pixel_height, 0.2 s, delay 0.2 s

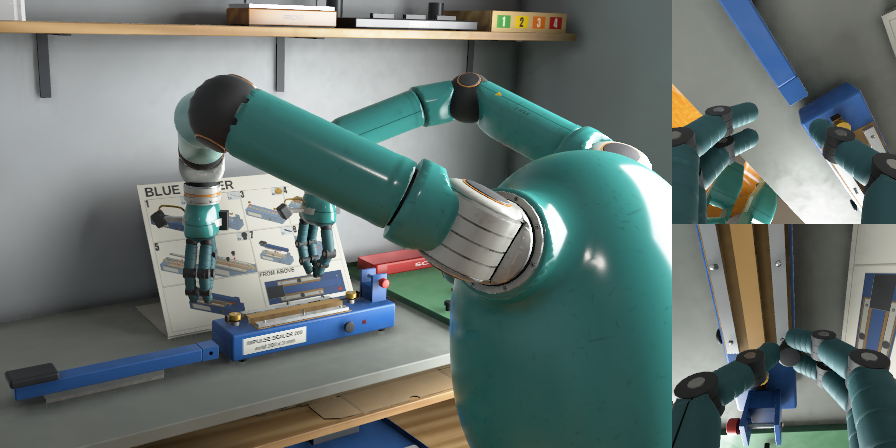R -26 451 1459, 0 100 0, -54 -1 84, 5, tips 0 -11 144, 12 9 145, -12 14 146. L -208 429 1258, 0 100 1, 6 -1 100, 39, tips 0 29 145, 12 -28 147, -12 -28 147. Base. Camera 578, 1 24 97, 100 -2 0

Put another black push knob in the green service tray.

R358253138501500499495t500526484i500482491m500475488 L203287148500500500501t500500500i500499500m500499500 B500500500
